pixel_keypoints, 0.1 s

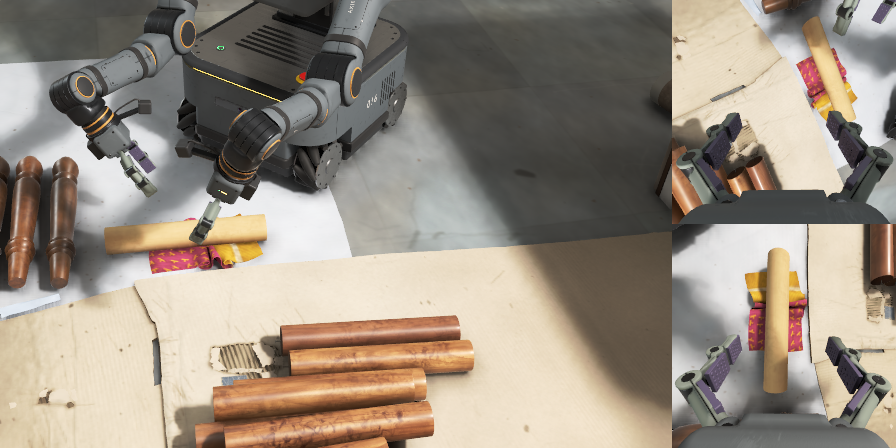R -361 -83 1688, 54 69 48, 20 44 -87, 106. L -226 -14 1490, -44 54 71, 21 -71 67, 106. Camera 1182, 6 -77 -63

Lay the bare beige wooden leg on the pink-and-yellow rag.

R274361495315410496316448496 L394427500
